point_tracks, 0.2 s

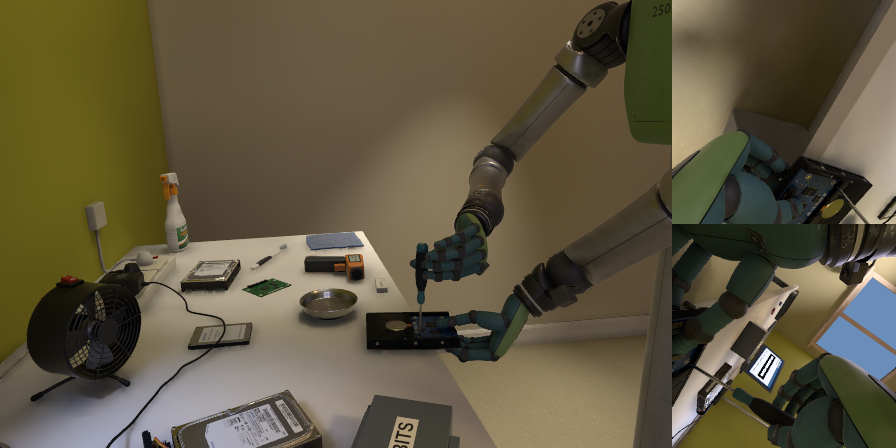R 138 67 706, -91 25 -32, 38 27 -88, 13, tips 13 30 126, 21 58 124, 4 58 123, -12 66 122, -27 70 109. L 182 184 770, -95 3 30, -5 -100 -6, 10, tips 16 -30 126, 22 -57 124, 4 -54 121, -12 -53 120, -28 -62 109. Camera 373, -4 -97 -24
0: (488.2, 245.5, 0.745)
1: (419.1, 263.0, 0.721)
2: (431.1, 270.4, 0.692)
3: (0.013, 0.030, 0.126)
4: (0.021, 0.058, 0.124)
5: (0.004, 0.058, 0.123)
6: (-0.012, 0.066, 0.122)
7: (-0.027, 0.070, 0.109)
10: (521.3, 336.8, 0.733)
11: (443.6, 324.6, 0.769)
12: (444.2, 342.3, 0.770)
13: (0.016, -0.030, 0.126)
14: (0.022, -0.057, 0.124)
15: (0.004, -0.054, 0.121)
16: (-0.012, -0.053, 0.120)
17: (-0.028, -0.062, 0.109)

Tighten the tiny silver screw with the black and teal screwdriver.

0: (497.7, 250.8, 0.723)
1: (423.0, 265.5, 0.716)
2: (428.0, 270.5, 0.697)
3: (0.017, 0.059, 0.115)
4: (0.020, 0.046, 0.120)
5: (0.005, 0.047, 0.118)
6: (-0.012, 0.065, 0.122)
10: (521.4, 337.5, 0.733)
11: (443.8, 328.4, 0.769)
12: (444.3, 340.2, 0.770)
13: (0.015, -0.052, 0.120)
14: (0.021, -0.048, 0.121)
15: (0.005, -0.049, 0.119)
17: (-0.027, -0.063, 0.109)
